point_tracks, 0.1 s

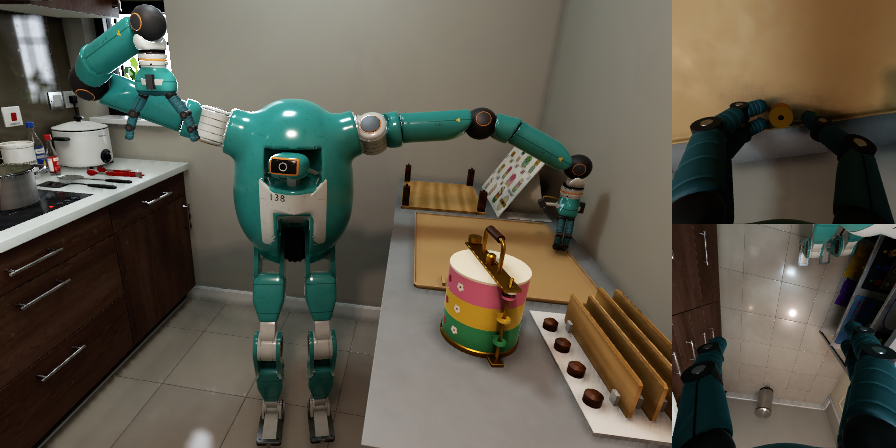R -408 -212 967, -3 93 36, 100 0 8, 126, tips 0 -75 146, 12 74 147, -12 74 147. L 686 55 1266, -3 93 36, 39 -32 86, 37, tips 0 28 145, 12 -27 146, -12 -27 147. Base. Camera 519, 3 -93 -36
0: (154.8, 78.7, 0.924)
1: (129.1, 132.2, 0.961)
2: (193.2, 133.4, 0.973)
3: (0.000, -0.075, 0.146)
4: (0.012, 0.074, 0.147)
5: (-0.012, 0.074, 0.147)
10: (567.4, 203.9, 1.222)
11: (557.6, 237.6, 1.290)
12: (558.9, 244.4, 1.241)
13: (0.000, 0.028, 0.145)
14: (0.012, -0.027, 0.146)
15: (-0.012, -0.027, 0.147)
base: (0.000, 0.000, 0.000)

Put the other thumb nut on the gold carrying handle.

0: (154.7, 78.8, 0.923)
1: (129.0, 132.3, 0.961)
2: (193.1, 133.4, 0.973)
10: (567.0, 205.2, 1.223)
11: (557.3, 238.8, 1.292)
12: (558.6, 245.6, 1.242)
14: (0.012, -0.026, 0.146)
15: (-0.012, -0.027, 0.146)
